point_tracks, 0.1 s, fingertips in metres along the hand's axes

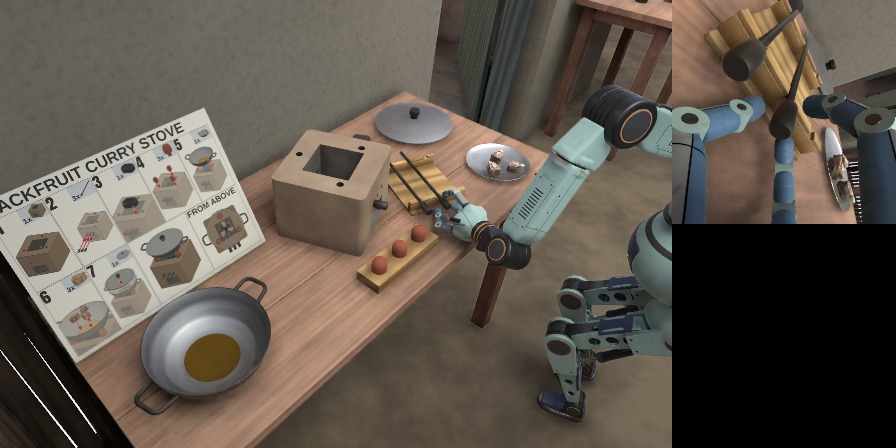R 291 -50 1327, -36 -45 82, 74 -67 -4, 37, tips 0 -26 146, 23 13 146, -23 13 147. Base. Camera 899, 0 -74 -68
0: (472.6, 224.6, 1.229)
1: (437.7, 211.2, 1.328)
2: (453.9, 196.7, 1.326)
3 thumb: (0.000, -0.026, 0.146)
4 index: (0.023, 0.013, 0.146)
5 middle: (-0.023, 0.013, 0.147)
base: (0.000, 0.000, 0.000)

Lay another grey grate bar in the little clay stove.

0: (472.7, 224.6, 1.229)
1: (438.9, 210.2, 1.328)
2: (452.9, 197.8, 1.326)
3 thumb: (0.000, -0.022, 0.146)
4 index: (0.019, 0.011, 0.146)
5 middle: (-0.019, 0.010, 0.147)
